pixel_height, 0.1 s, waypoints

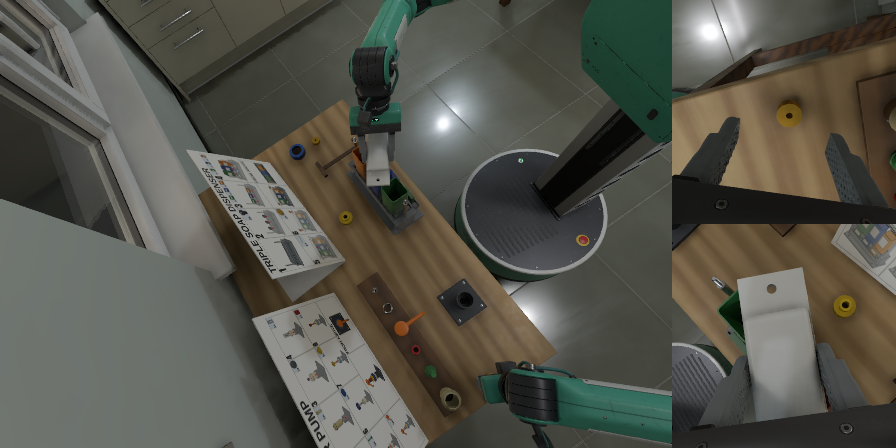R -24 735 412, -1 88 -47, -100 0 2, 53. L 218 890 -95, 0 100 0, -99 0 -12, 72. Camera 958, -16 94 31, 99 17 0

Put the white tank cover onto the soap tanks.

R389161219500473499490 L497380068499500500500
